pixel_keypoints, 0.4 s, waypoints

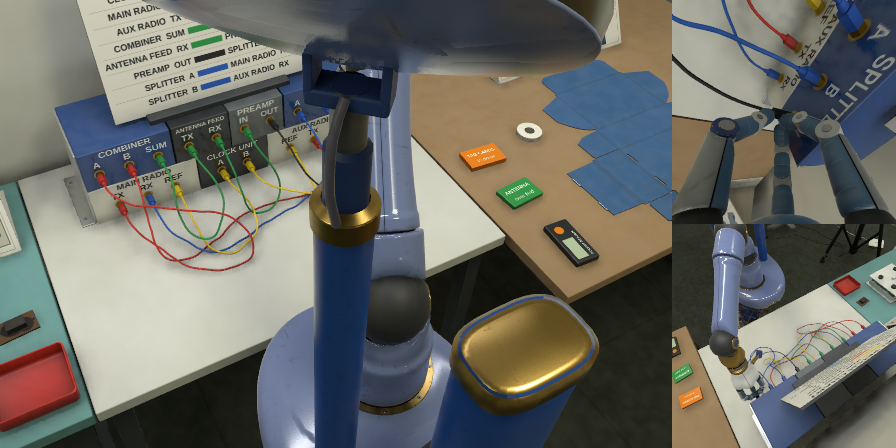R 35 -278 1458, -20 39 90, -45 -85 27, 6, tips 0 -21 149, 6 -1 143, -5 0 143. Base. Camera 1024, 2 -68 -73

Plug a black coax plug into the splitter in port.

R527253501514303504510292502t500512495i497502499m502502500 B500500500
